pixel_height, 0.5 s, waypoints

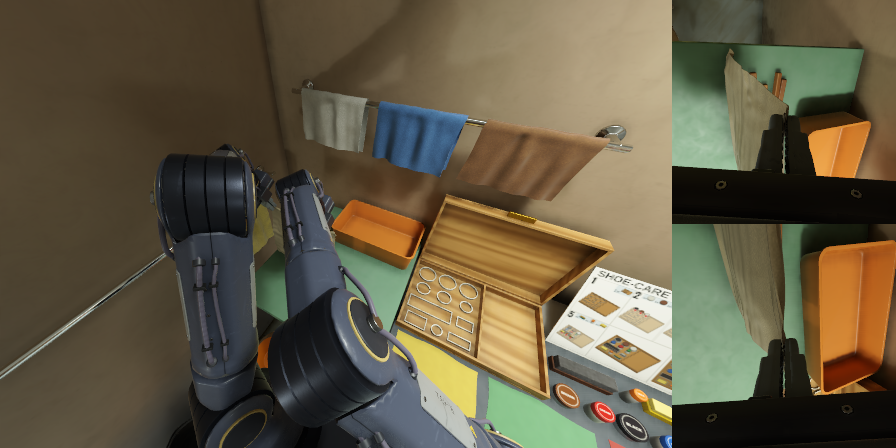R -31 475 449, 21 91 37, 45 -42 78, 2. L -211 476 557, 22 90 37, 45 -43 78, 3. Base. Head 15 45. Camera 736, 0 71 70, 100 0 0

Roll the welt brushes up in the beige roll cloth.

R324218300508501495502 L268195299508500496501 B500500500 E501500
